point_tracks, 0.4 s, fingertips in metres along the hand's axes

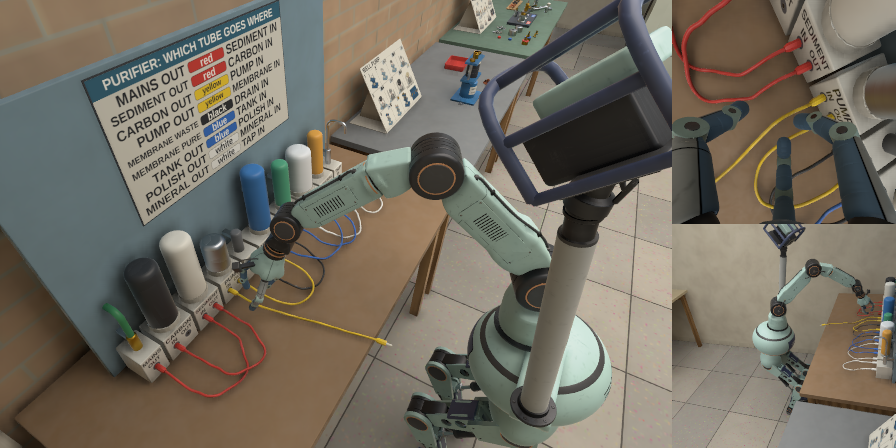R -214 172 1085, -43 70 57, -9 -66 74, 47, tips 0 -52 147, 18 11 147, -18 11 147. Base. Camera 1766, 0 -73 -68
0: (268.8, 258.7, 1.017)
1: (252.6, 298.8, 1.060)
2: (253.9, 278.8, 1.110)
3 thumb: (0.000, -0.052, 0.147)
4 index: (0.018, 0.011, 0.147)
5 middle: (-0.018, 0.011, 0.147)
base: (0.000, 0.000, 0.000)

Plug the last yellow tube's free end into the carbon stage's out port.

0: (254.4, 259.4, 1.021)
1: (256.4, 299.1, 1.081)
2: (243.7, 281.4, 1.115)
3 thumb: (0.000, -0.052, 0.146)
4 index: (0.018, 0.010, 0.147)
5 middle: (-0.018, 0.010, 0.147)
